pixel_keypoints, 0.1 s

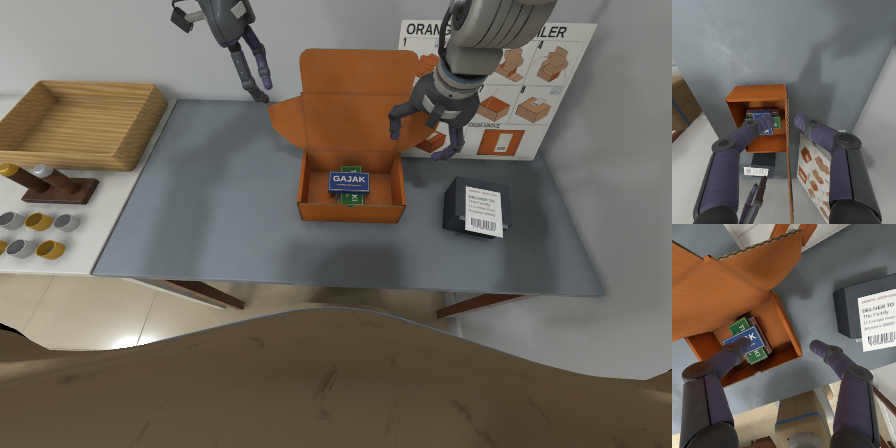R 153 -147 452, 1 24 97, 86 50 -13, 69, tips 0 -47 146, 0 38 146. L -134 -256 457, 21 45 87, 3 -89 45, 23, tips 0 20 146, 0 -19 146. Base. Head 3 63. Camera 1338, 0 -45 -89

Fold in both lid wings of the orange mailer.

R644276432589349449620385439t500509500i500488500 L390183500430285503427309497t500500500i500499500 B500500500
